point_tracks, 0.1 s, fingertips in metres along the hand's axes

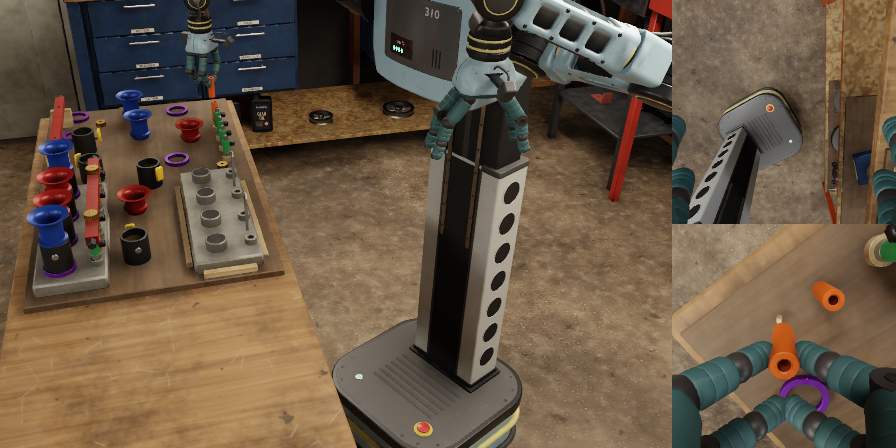R -344 -377 1957, -1 84 54, -33 51 -80, 8, tips 19 -12 129, 19 12 129, -19 5 127, -19 -4 127. L 208 -121 1100, -1 84 54, -98 9 -15, 112, tips 19 66 131, 19 -66 131, -19 -66 131, -19 66 131. Base. Camera 1702, 1 -84 -54
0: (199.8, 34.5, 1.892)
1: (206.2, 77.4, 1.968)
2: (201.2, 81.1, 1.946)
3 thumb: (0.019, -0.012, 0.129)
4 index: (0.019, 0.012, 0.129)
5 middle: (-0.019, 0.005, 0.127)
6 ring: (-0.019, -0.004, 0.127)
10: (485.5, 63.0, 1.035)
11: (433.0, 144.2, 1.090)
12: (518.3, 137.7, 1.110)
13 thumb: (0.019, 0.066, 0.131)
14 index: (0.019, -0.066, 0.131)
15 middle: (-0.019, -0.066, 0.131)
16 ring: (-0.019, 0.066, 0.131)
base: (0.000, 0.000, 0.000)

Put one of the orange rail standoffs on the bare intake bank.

0: (200.3, 27.6, 1.831)
1: (205.9, 72.6, 1.905)
2: (202.8, 75.5, 1.888)
3 thumb: (0.019, 0.011, 0.116)
4 index: (0.019, -0.025, 0.103)
5 middle: (-0.019, -0.024, 0.105)
6 ring: (-0.019, 0.025, 0.105)
10: (485.6, 63.2, 1.035)
11: (433.1, 144.4, 1.089)
12: (518.4, 137.8, 1.110)
